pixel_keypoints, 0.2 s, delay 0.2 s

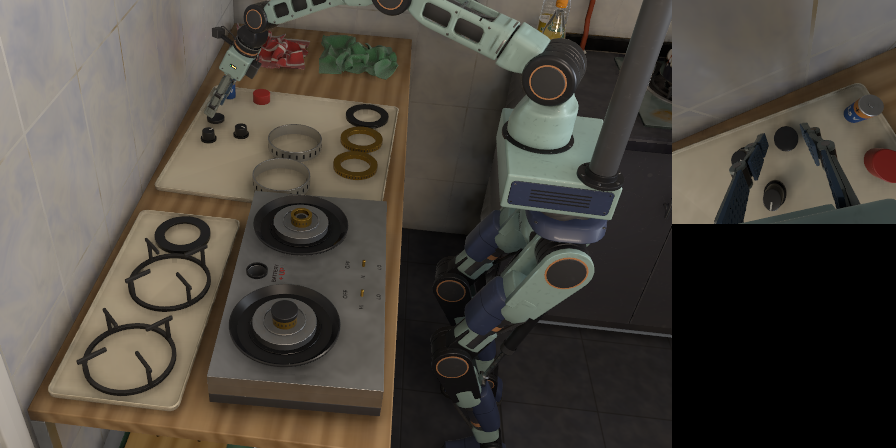R -306 -311 1843, -48 61 63, 25 -59 77, 58. Base. Camera 1785, 5 -78 -62

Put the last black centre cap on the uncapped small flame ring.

R399274504375335504386314504 B500500500
